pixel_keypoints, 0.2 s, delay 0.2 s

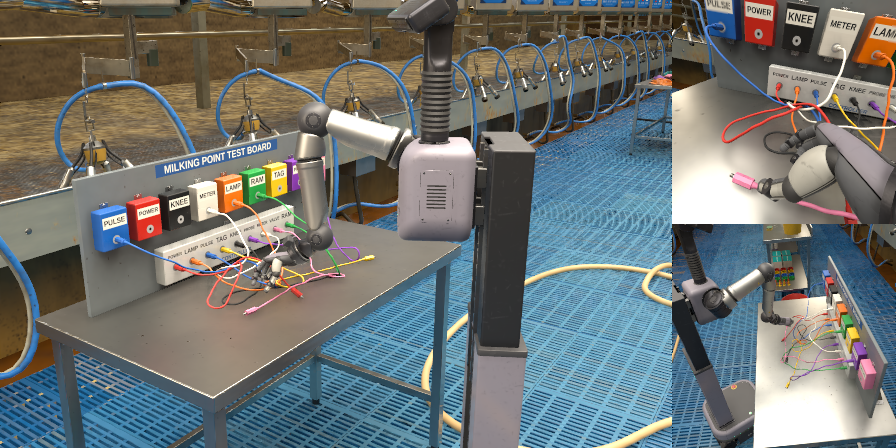R -195 158 1734, -47 87 -16, -65 -22 72, 28, tips 13 11 105, 13 68 105, 5 36 62, -8 34 56. Base. Camera 1530, 0 -95 -30

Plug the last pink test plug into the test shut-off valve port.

R446542500431607497418598499t500500500i500500500m500500500r500500500 B500500500
